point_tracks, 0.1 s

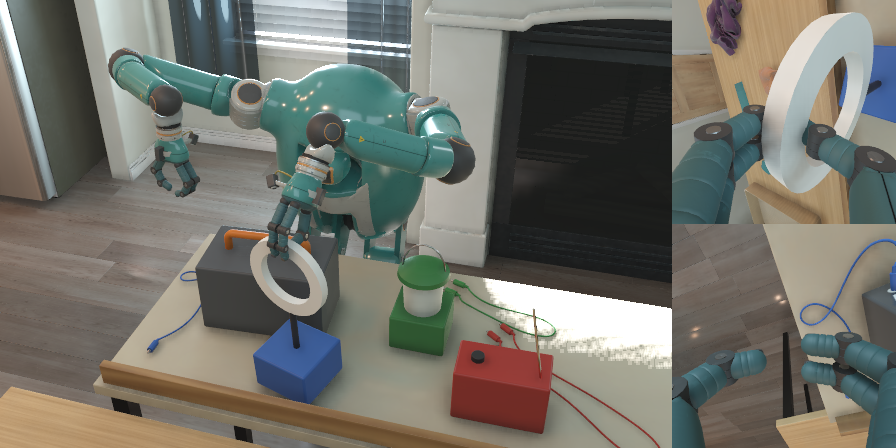R -386 -76 1916, -1 86 50, 83 29 -48, 25, tips 0 -21 130, 12 20 131, -12 20 130. L -99 50 1462, -34 94 -1, 46 17 87, 1, tips 0 14 143, 12 -4 146, -12 -4 145. Base. Camera 2019, -3 -83 -56
0: (169.9, 145.9, 1.856)
1: (167.7, 189.0, 1.927)
2: (181.3, 194.0, 1.905)
3: (0.000, -0.021, 0.130)
4: (0.012, 0.020, 0.131)
5: (-0.012, 0.020, 0.130)
10: (303.5, 188.8, 1.463)
11: (284.2, 251.2, 1.472)
12: (278.3, 249.5, 1.453)
13: (0.000, 0.014, 0.143)
14: (0.012, -0.004, 0.146)
15: (-0.012, -0.004, 0.145)
base: (0.000, 0.000, 0.000)

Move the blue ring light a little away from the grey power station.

0: (170.2, 145.6, 1.857)
1: (168.0, 188.7, 1.928)
2: (181.5, 193.7, 1.906)
3: (0.000, -0.022, 0.130)
10: (303.8, 174.8, 1.449)
11: (285.2, 238.1, 1.457)
12: (279.5, 236.5, 1.439)
13: (0.000, -0.013, 0.129)
14: (0.012, 0.019, 0.132)
15: (-0.012, 0.017, 0.133)
